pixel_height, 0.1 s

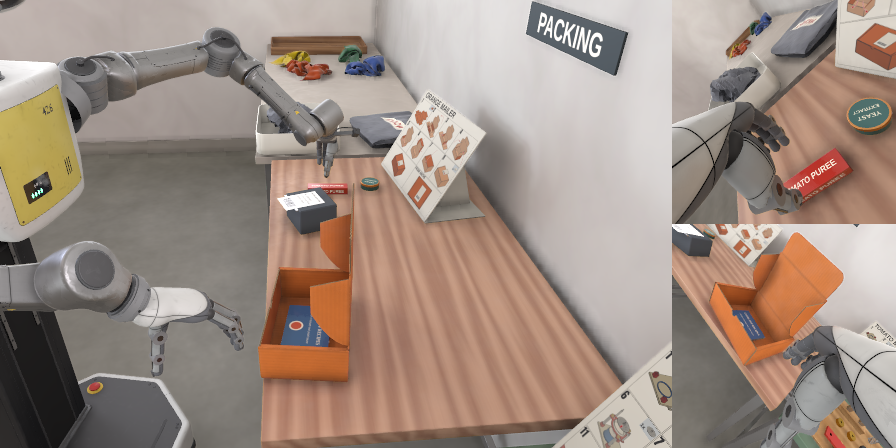R -216 584 604, 8 100 4, 88 -9 48, 104, tips 9 -10 133, 25 113 135, 7 113 136, -12 113 132. L -19 673 1496, -6 100 1, 1 1 -100, 61, tips 12 -13 134, 25 -90 136, 7 -91 135, -11 -91 131. Base. Camera 756, 0 51 86, 100 -1 0

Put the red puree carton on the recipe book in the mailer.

R194348172500500500500t500501500i500500500m500500500r500499500 L327167083500500500501t500501500i500500499m500501500r500500500 B500500500
